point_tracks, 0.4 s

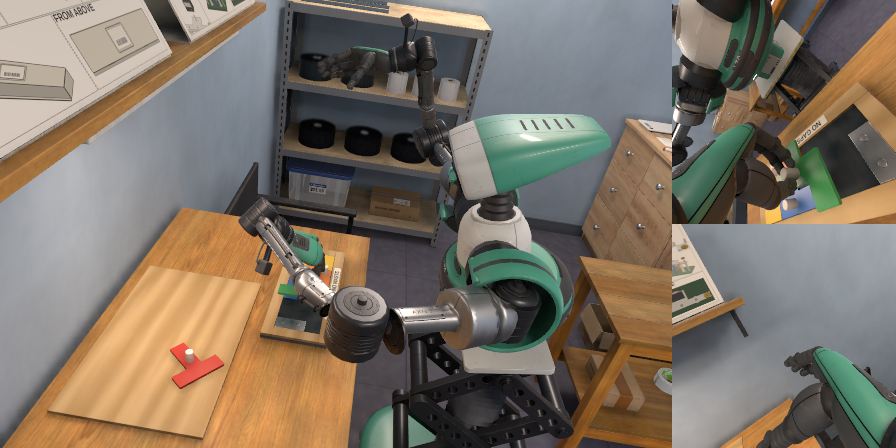R 1 -361 1274, -77 60 -21, -59 -56 57, 96, tips 15 -12 123, 21 106 124, 4 106 125, -13 107 122, -28 104 102. L -74 119 1208, -11 58 80, -99 -7 -9, 9, tips 14 -32 124, 24 -57 125, 6 -56 125, -10 -43 56, -22 -42 51. Base. Camera 1684, 12 -84 -52
0: (373.0, 48.0, 1.299)
1: (350.1, 84.1, 1.240)
2: (321.8, 64.9, 1.307)
3: (0.015, -0.012, 0.123)
4: (0.021, 0.106, 0.124)
5: (0.004, 0.106, 0.125)
6: (-0.013, 0.107, 0.122)
7: (-0.028, 0.104, 0.102)
10: (306.6, 246.3, 1.112)
11: (296.6, 274.4, 1.207)
12: (309.2, 275.2, 1.210)
13: (0.014, -0.032, 0.124)
14: (0.024, -0.057, 0.125)
15: (0.006, -0.056, 0.125)
16: (-0.010, -0.043, 0.056)
17: (-0.022, -0.042, 0.051)
base: (0.000, 0.000, 0.000)

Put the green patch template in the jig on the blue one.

0: (373.0, 48.1, 1.299)
1: (350.1, 84.3, 1.240)
2: (321.7, 65.0, 1.307)
10: (308.9, 255.9, 1.131)
11: (302.2, 283.5, 1.226)
12: (310.7, 284.4, 1.227)
13: (0.015, -0.038, 0.123)
14: (0.023, -0.052, 0.124)
15: (0.006, -0.054, 0.125)
16: (-0.010, -0.042, 0.058)
17: (-0.021, -0.041, 0.052)
